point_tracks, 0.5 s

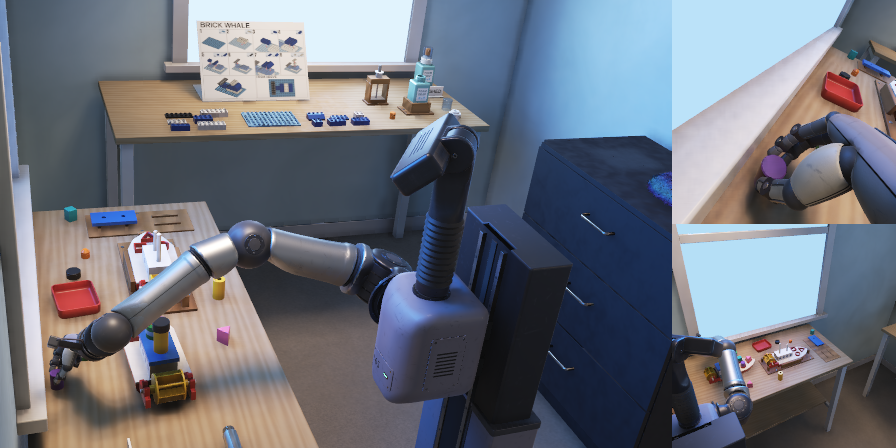R -532 285 1566, -53 81 25, -34 -47 82, 20, tips 13 21 105, 20 52 106, 5 54 105, -8 34 55. Base. Camera 1063, 11 -88 -46
0: (84.9, 322.9, 1.536)
1: (57.2, 378.5, 1.549)
2: (55.9, 365.6, 1.582)
3: (0.013, 0.021, 0.105)
4: (0.020, 0.052, 0.106)
5: (0.005, 0.054, 0.105)
6: (-0.008, 0.034, 0.055)
base: (0.000, 0.000, 0.000)

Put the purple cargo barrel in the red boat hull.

0: (86.2, 313.8, 1.534)
1: (58.2, 366.8, 1.555)
2: (57.5, 359.2, 1.574)
3: (0.014, 0.033, 0.102)
4: (0.019, 0.046, 0.104)
5: (0.005, 0.049, 0.103)
6: (-0.008, 0.034, 0.051)
